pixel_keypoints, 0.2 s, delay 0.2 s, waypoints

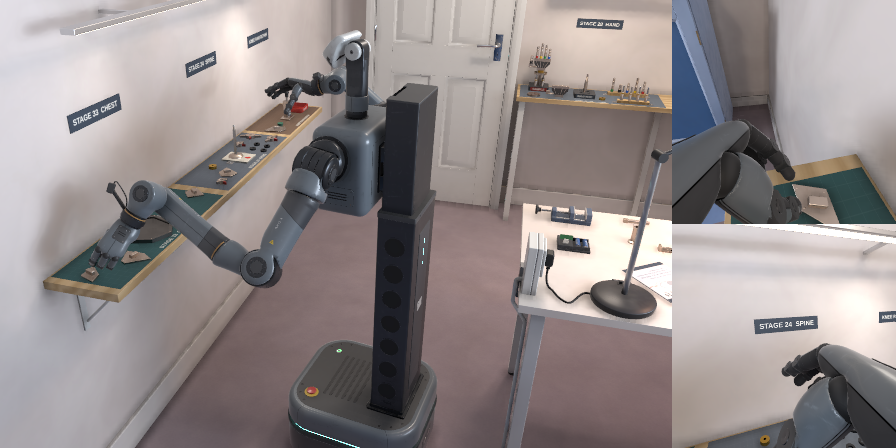R -202 -429 2152, -73 67 8, -55 -67 50, 96, tips 17 -13 122, 29 106 124, 6 107 125, -18 107 121. L -619 94 1618, -53 56 64, 21 -64 74, 8, tips 17 -29 124, 25 -63 125, 6 -44 75, -13 -40 67. Base. Camera 887, 1 -89 -46

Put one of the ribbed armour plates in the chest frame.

R467280500 L271522517261551518254565514t500500500i500500500m500500500r500500500
